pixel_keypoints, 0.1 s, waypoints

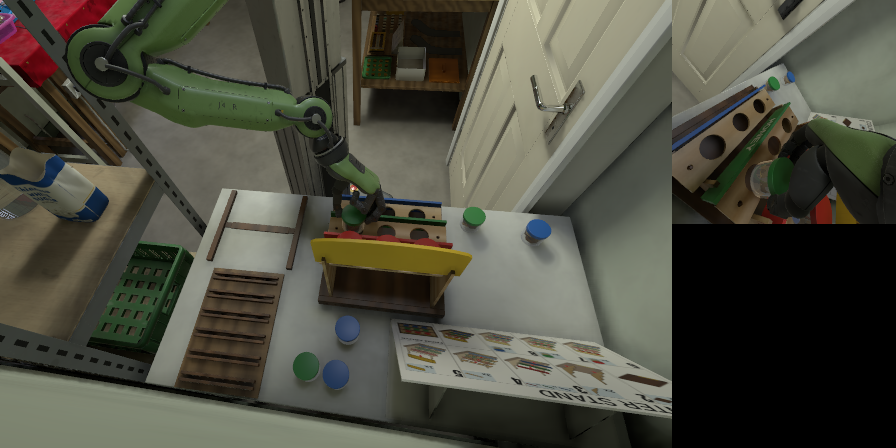R 38 -21 682, -11 80 59, 99 14 0, 45, tips 15 17 124, 24 76 125, 6 76 125, -10 43 56. Base. Camera 741, -6 -52 -85

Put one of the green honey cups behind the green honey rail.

R528405498506480498529486498t501512498i500493499m500495498r500500500 B500500500
